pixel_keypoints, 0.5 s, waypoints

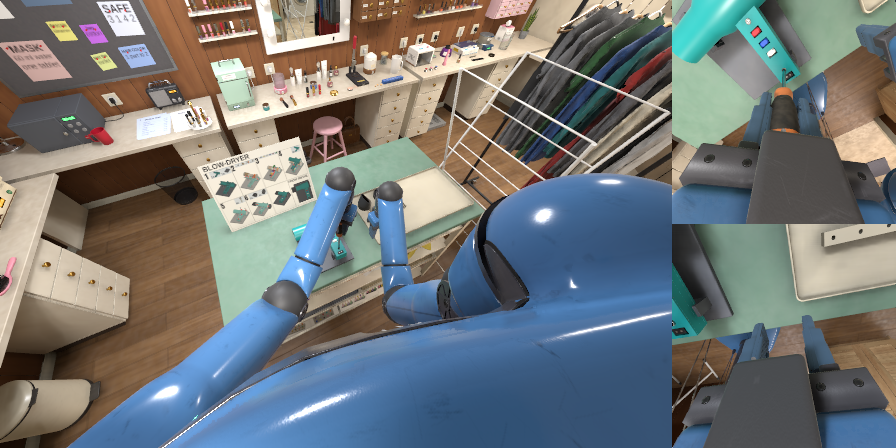R 163 31 868, 0 56 83, 91 -35 23, 42. L 12 16 760, 0 56 83, 92 32 -22, 30. Base. Camera 860, 0 -56 -83

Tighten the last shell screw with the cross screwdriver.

R546483500 L503474500503510500503503500 B500500500
